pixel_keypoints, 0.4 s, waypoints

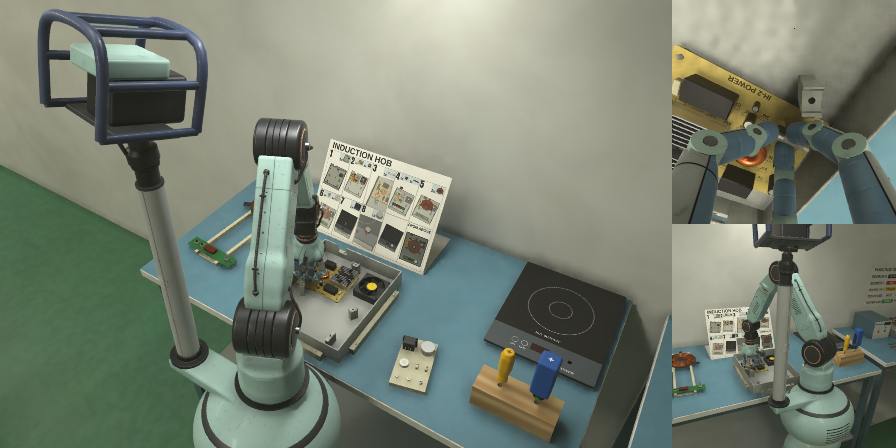R -74 151 1626, 4 77 64, -82 -34 46, 7, tips 0 -14 146, 9 6 146, -9 5 146. Base. Camera 1201, -4 -76 -64

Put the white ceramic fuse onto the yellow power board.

R472534502478581504472577501t500501499i498499499m502499499 B500500500
